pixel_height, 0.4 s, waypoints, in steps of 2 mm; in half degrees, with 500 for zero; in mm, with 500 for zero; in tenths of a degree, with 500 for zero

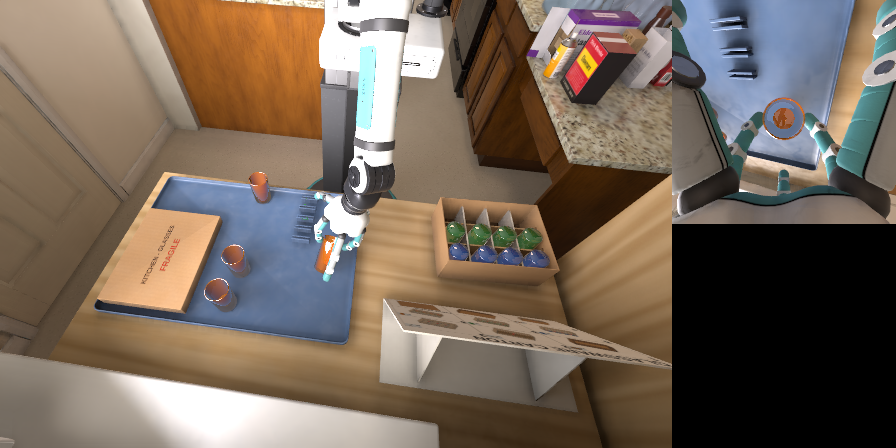R 8 661 408, -26 96 4, 41 15 -90, 158, tips 0 -118 127, 111 -36 129, 19 28 153, -69 95 129, -32 -11 154. Base. Camera 1552, 1 83 56, 100 -2 0

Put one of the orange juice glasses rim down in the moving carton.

R335231433499500490500t500500500i500500500m497497499r500500499l504503499 B500500500
